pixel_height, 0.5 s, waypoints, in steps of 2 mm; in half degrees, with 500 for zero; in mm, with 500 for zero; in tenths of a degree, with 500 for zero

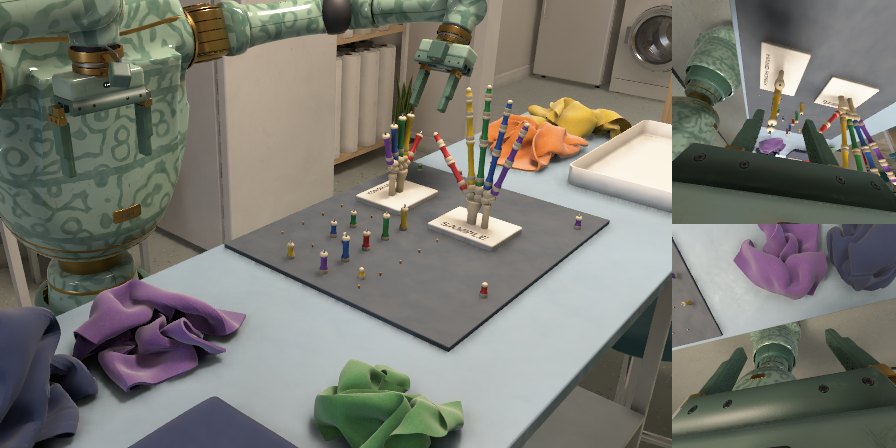R -309 351 946, 0 100 0, -66 0 -75, 110. L 193 391 1400, -34 85 -41, 76 -1 -64, 54. Base. Camera 1391, 1 43 90, 100 -2 0

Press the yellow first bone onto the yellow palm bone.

R107156520500500500500 L420084530523500481496 B500500500
